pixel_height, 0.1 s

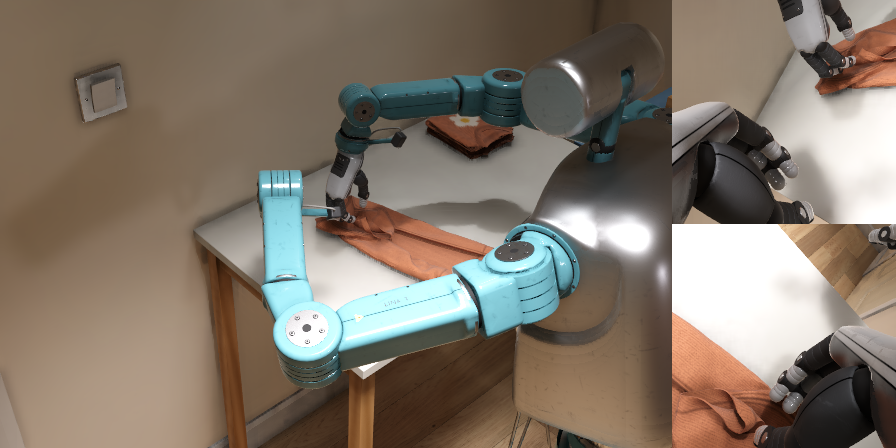R 38 1027 1402, 28 92 27, -66 39 -64, 24, tips 15 28 124, 21 67 126, 4 67 125. L -89 974 1217, 0 100 0, 16 0 -99, 23, tips 15 -28 124, 21 -66 125, 4 -66 125. Base. Camera 1097, 0 60 80, 100 0 0

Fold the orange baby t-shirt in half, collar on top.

R358206072497500504501t500500500i500500499m500500500 L285246122500500500501t500500500i500499500m501500500 B500500500
